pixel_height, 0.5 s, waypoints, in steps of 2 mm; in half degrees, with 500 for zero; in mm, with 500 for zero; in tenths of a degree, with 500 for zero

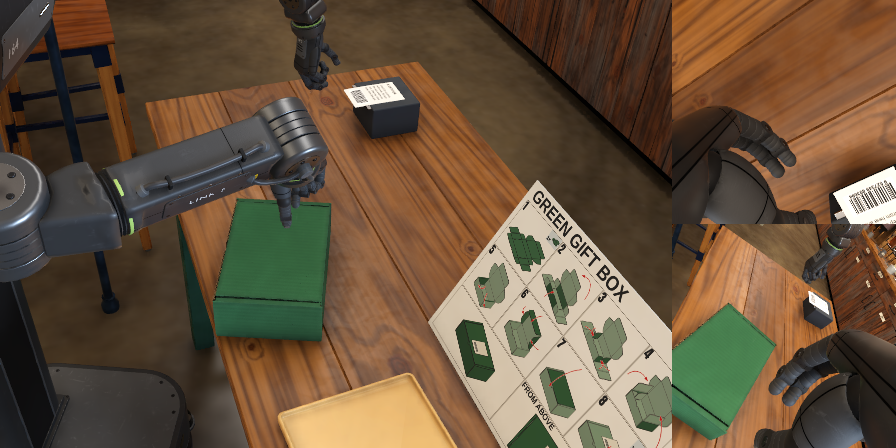R -45 656 804, 0 100 0, 6 0 100, 27, tips 12 20 104, 20 59 105, 5 59 105, -8 34 56, -18 33 50. L 5 804 1427, 64 67 38, 56 -75 36, 35, tips 13 -16 104, 20 -64 105, 5 -63 106, -8 -34 56, -18 -33 50. Base. Camera 1759, 2 64 76, 100 -3 0

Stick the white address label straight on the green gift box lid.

R287208552500500500501t500500501i500500500m500500500l500500500 L336092439510524486501t500500500i501500500r500500499l500501499 B500500500
